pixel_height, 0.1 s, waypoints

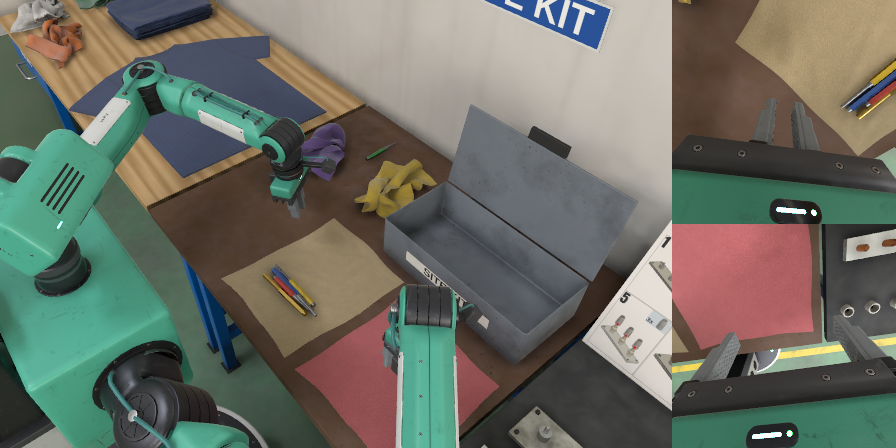R 113 857 463, 0 100 0, 62 0 -78, 110. L -106 906 939, 8 99 7, -36 9 -93, 19. Base. Camera 1012, -1 71 70, 100 2 0

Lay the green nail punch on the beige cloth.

R413384155500500500500 L304192113501483495500 B500500500
